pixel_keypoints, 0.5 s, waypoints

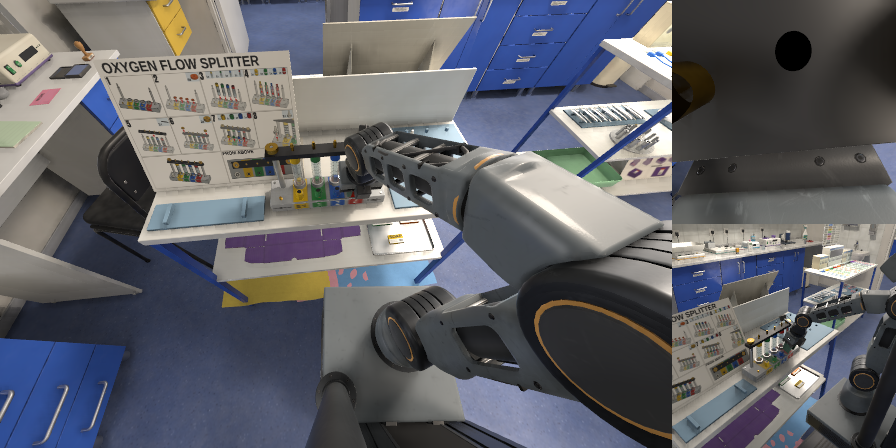R 51 -92 567, -4 19 98, 99 -10 6, 27. Base. Camera 495, 0 -52 -86

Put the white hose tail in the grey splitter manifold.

R564403436535437449559433452 B500500500
